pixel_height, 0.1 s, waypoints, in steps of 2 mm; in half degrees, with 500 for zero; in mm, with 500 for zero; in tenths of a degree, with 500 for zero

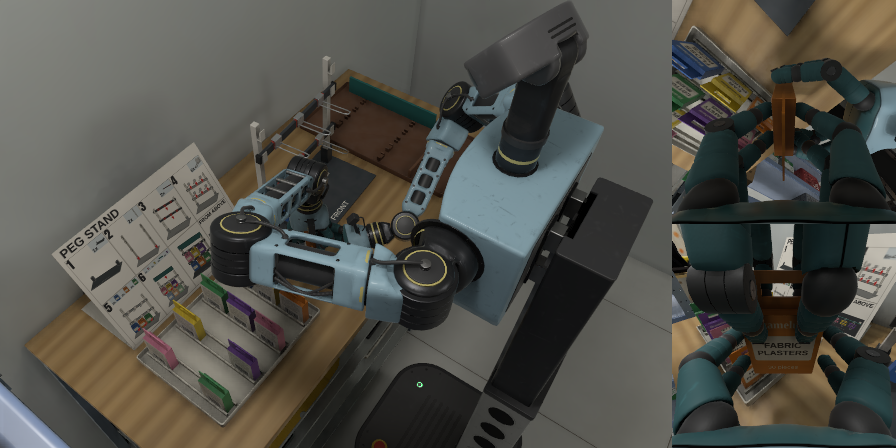R -51 1076 792, -96 22 -17, -18 0 98, 79, tips 18 -48 131, 19 48 131, -19 48 131, -19 -47 131. L -55 1037 790, 1 100 0, 99 -1 16, 17, tips 19 16 130, 19 -17 131, -19 -16 131, -19 17 131. Base. Camera 2015, 0 77 63, 100 0 0

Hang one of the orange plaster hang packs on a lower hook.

R312252470499501501491t500505500i500496500m500496500r500504500 L310242489500500500485t500495498i500510497m500510496r500489496 B500500500
